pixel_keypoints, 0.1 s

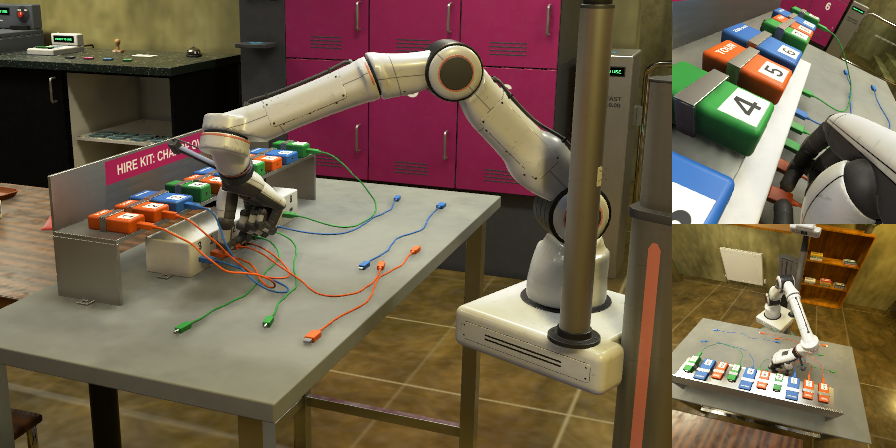R -201 50 1835, -20 93 32, 46 -20 87, 2, tips 23 50 154, 26 82 157, 9 64 89, -14 61 80, -31 59 72. Base. Camera 1401, 0 -96 -28

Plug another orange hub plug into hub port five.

R407452502395538502399536499t505525486i505476485m500500500r500500500l501500501 B500500500
